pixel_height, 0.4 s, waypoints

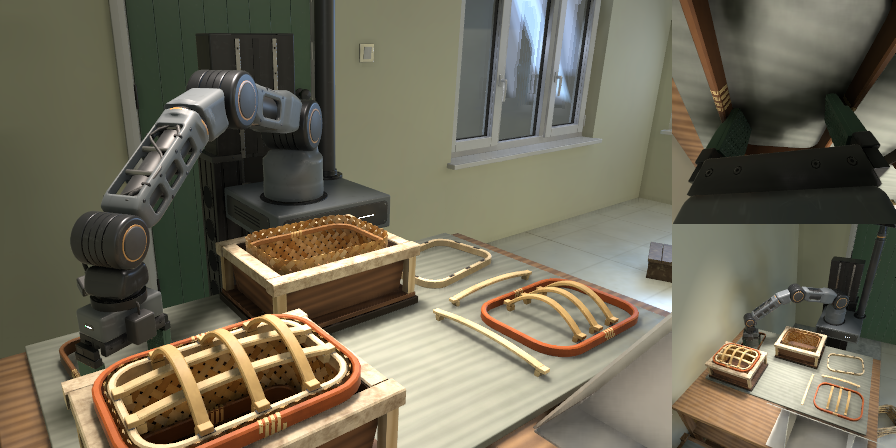R -286 429 644, 0 100 0, 53 0 85, 92. Base. Camera 455, 0 32 95, 100 0 0

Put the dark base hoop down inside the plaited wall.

R126347056500498500502 B500500500
